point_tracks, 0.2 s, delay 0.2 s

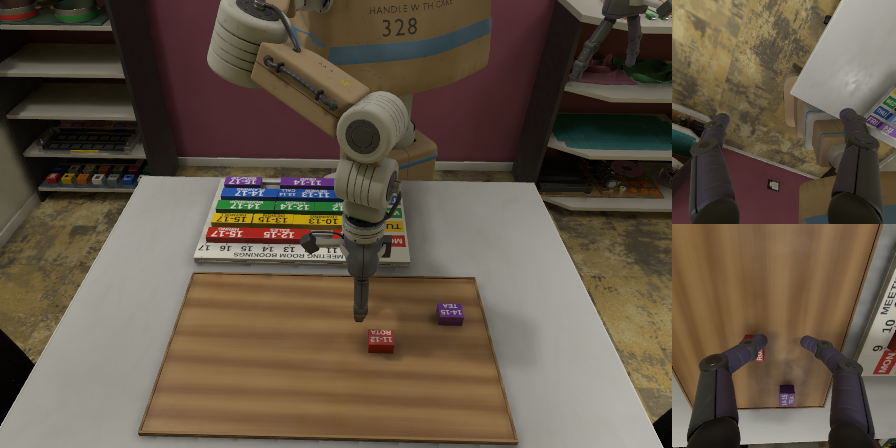R 36 119 806, -1 75 66, 3 -66 75, 39, tips 0 -28 146, 0 27 146. L 501 -294 956, 0 78 63, -88 30 -37, 126, tips 0 75 146, 0 -74 147. Base. Camera 661, 0 -78 -63
0: (361.6, 243.9, 0.727)
1: (358.3, 313.7, 0.785)
2: (358.0, 284.9, 0.828)
3: (0.000, -0.028, 0.146)
4: (0.000, 0.027, 0.146)
10: (627.2, -2.6, 0.881)
11: (576.3, 72.7, 0.929)
12: (629.8, 58.3, 0.983)
13: (0.000, 0.075, 0.146)
14: (0.000, -0.074, 0.147)
base: (0.000, 0.000, 0.000)

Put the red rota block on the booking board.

0: (386.8, 268.8, 0.701)
1: (381.7, 341.5, 0.754)
2: (380.0, 311.0, 0.800)
4: (0.000, 0.028, 0.146)
10: (627.5, -2.5, 0.881)
11: (576.4, 72.7, 0.929)
12: (630.0, 58.4, 0.984)
